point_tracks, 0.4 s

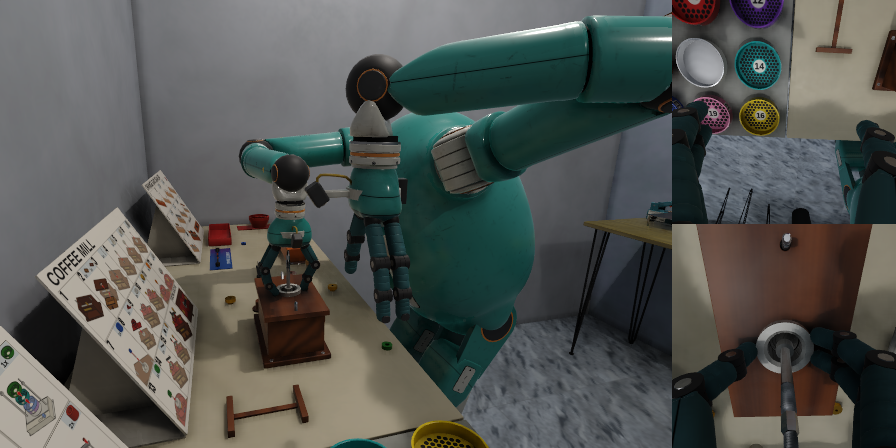R -98 128 823, -4 97 23, -94 4 -34, 47, tips 0 -32 146, 12 31 147, -12 32 147. L 42 75 500, -2 97 23, -28 -23 93, 126, tips 0 75 145, 12 -74 147, -12 -74 147. Base. Camera 442, 2 -97 -24
0: (288.8, 228.5, 0.796)
1: (303.4, 282.7, 0.834)
2: (272.2, 285.7, 0.811)
3: (0.000, -0.032, 0.146)
4: (0.012, 0.031, 0.147)
5: (-0.012, 0.032, 0.147)
10: (372.3, 188.0, 0.472)
11: (350.1, 263.1, 0.568)
12: (392.2, 306.2, 0.431)
13: (0.000, 0.075, 0.145)
14: (0.012, -0.074, 0.147)
15: (-0.012, -0.074, 0.147)
base: (0.000, 0.000, 0.000)

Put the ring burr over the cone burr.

0: (288.8, 221.9, 0.792)
1: (307.7, 276.1, 0.834)
2: (267.5, 279.8, 0.805)
3: (0.000, -0.044, 0.146)
4: (0.012, 0.043, 0.147)
5: (-0.012, 0.043, 0.147)
